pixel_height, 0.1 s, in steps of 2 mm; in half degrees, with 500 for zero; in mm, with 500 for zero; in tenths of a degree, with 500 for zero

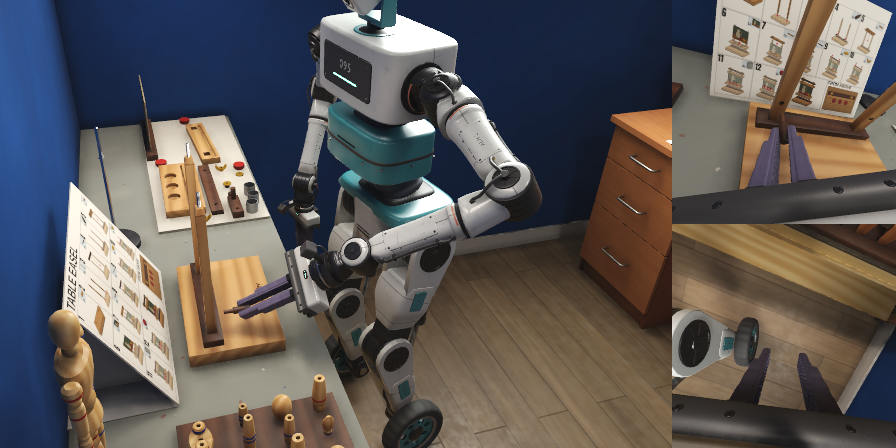R -72 1241 1773, 0 100 0, -51 0 86, 42. L -156 839 995, -85 52 1, -25 -43 87, 13. Base. Camera 1728, 1 54 84, 100 -3 0

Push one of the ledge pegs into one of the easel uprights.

R303250243 L244307445500500500488 B500500500
